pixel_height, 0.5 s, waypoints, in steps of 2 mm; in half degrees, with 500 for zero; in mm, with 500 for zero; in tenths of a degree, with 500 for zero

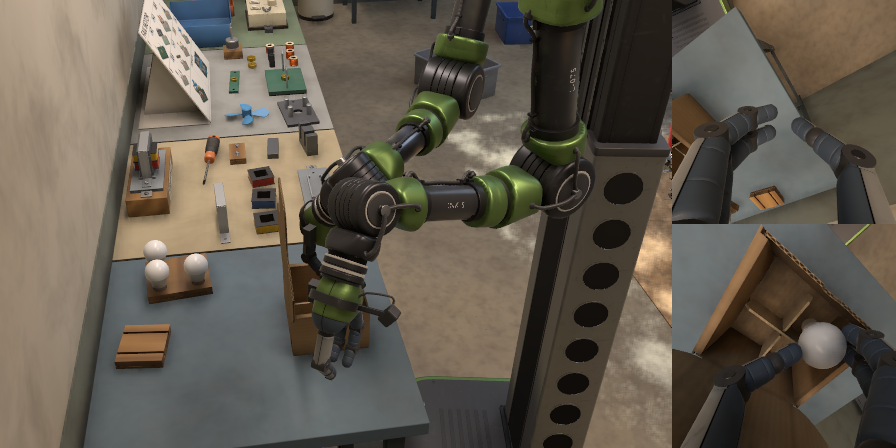R -25 814 993, -1 100 -2, 79 0 -62, 38, tips 0 8 136, 12 63 146, -12 63 146. L -5 757 741, -3 100 0, -45 -2 -89, 14, tips 0 16 145, 12 -15 147, -12 -15 147. Base. Camera 1734, 0 57 82, 100 1 0

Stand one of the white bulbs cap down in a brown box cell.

R324294443500500500485t500503498i500497500m500497500 L334361489500500500501t500500501i500500500m500500500
